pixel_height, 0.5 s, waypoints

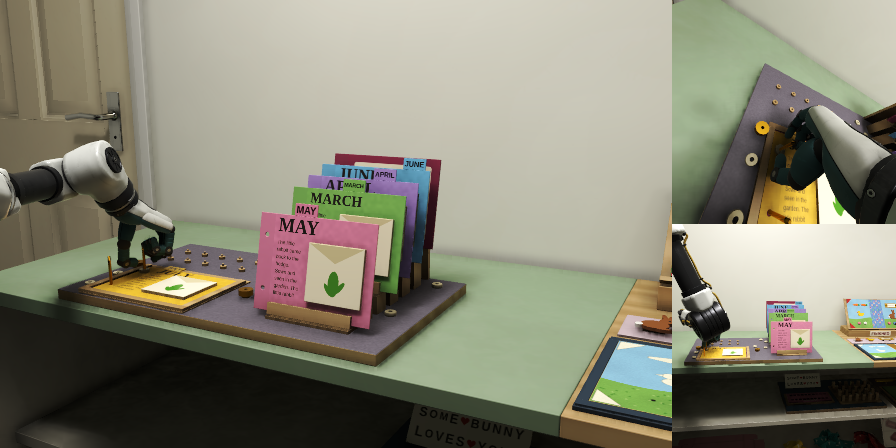R -345 367 1269, -8 99 5, 66 2 75, 15, tips 17 26 107, 17 69 108, 6 43 74, -10 41 65, -21 39 59. Base. Camera 400, 0 23 97, 100 1 0

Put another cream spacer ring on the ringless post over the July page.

R142243076500500500501t500499500i500501499m500500499r500499501l500500501 B500500500
